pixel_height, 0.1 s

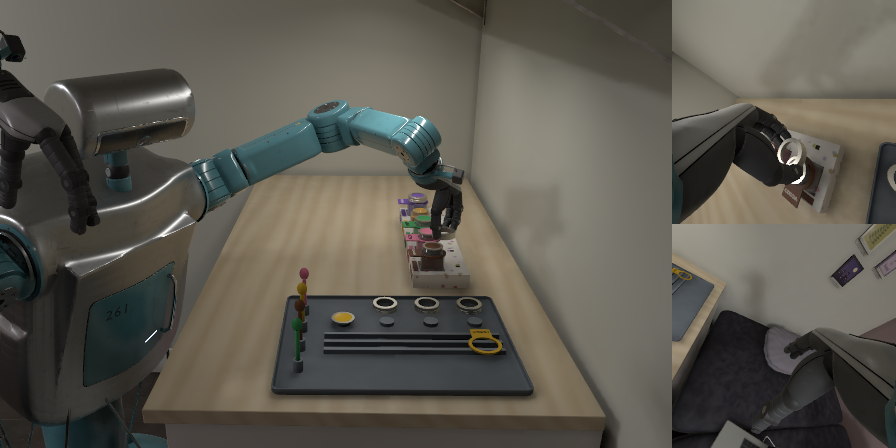R -292 206 591, 0 100 0, 88 0 -48, 96, tips 15 -12 123, 21 106 124, 4 106 125. L 213 451 1156, 0 100 -1, -56 0 -83, 39, tips 14 -20 124, 24 -75 125, 6 -74 125. Base. Camera 566, 0 36 93, 100 0 0

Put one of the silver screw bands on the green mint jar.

R044206360 L439220120501481501485t501481496i499510498m500510497
